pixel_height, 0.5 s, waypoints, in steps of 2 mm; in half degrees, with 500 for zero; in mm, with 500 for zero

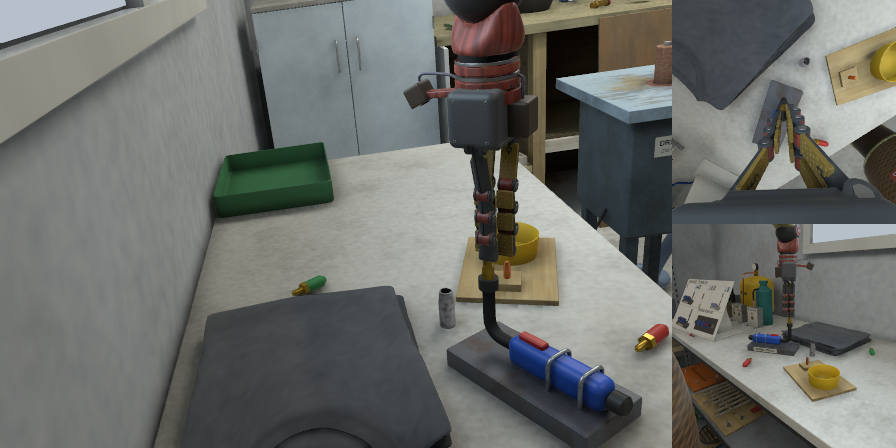R 136 319 636, 0 100 0, 57 0 82, 7. Camera 1264, -5 40 92, 99 12 0

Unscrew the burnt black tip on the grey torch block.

R492239473500440500493
